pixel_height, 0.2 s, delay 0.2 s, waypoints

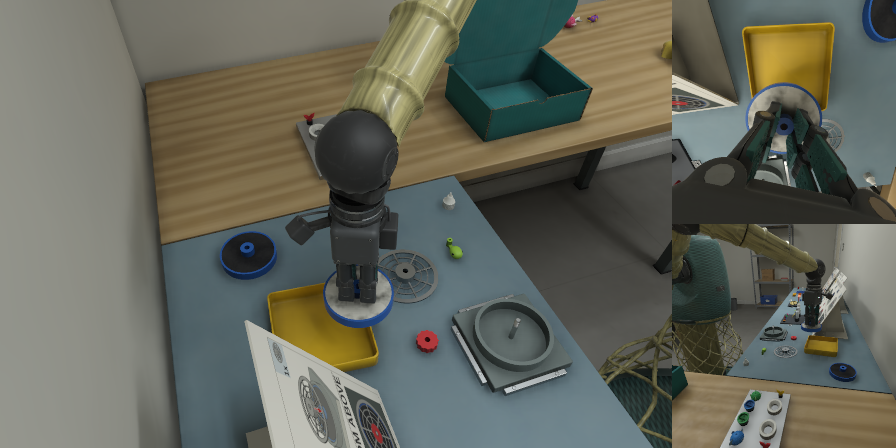R 16 564 420, 2 100 1, 13 -1 99, 19. Camera 696, -2 73 69, 100 3 0

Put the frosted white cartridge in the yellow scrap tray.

R319298088500492501490
